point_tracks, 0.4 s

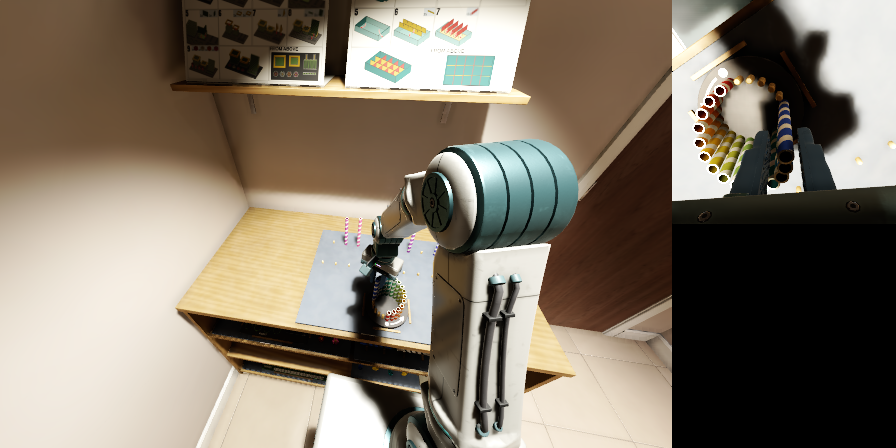R 132 181 711, 0 75 66, -81 -39 44, 22. Base. Camera 1549, 0 -75 -66
0: (381.7, 255.5, 0.631)
1: (382.5, 283.4, 0.701)
2: (370.6, 276.8, 0.720)
base: (0.000, 0.000, 0.000)

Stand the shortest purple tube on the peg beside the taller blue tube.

0: (388.2, 245.1, 0.619)
1: (389.2, 274.9, 0.689)
2: (375.2, 267.7, 0.709)
